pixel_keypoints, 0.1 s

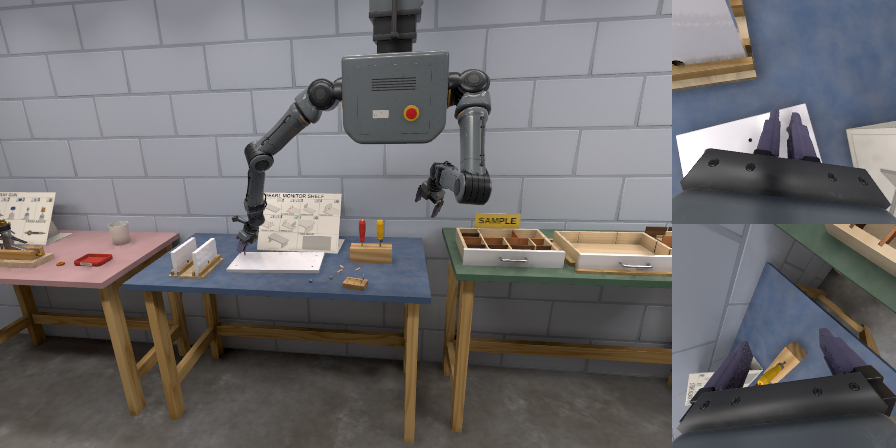R 394 -76 1700, -9 63 77, 57 67 -47, 94. L -455 119 1868, -45 72 53, 49 -30 82, 16. Base. Camera 748, -4 -95 -32

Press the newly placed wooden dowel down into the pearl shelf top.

R596444500 L413503496409527499402532492 B500500500
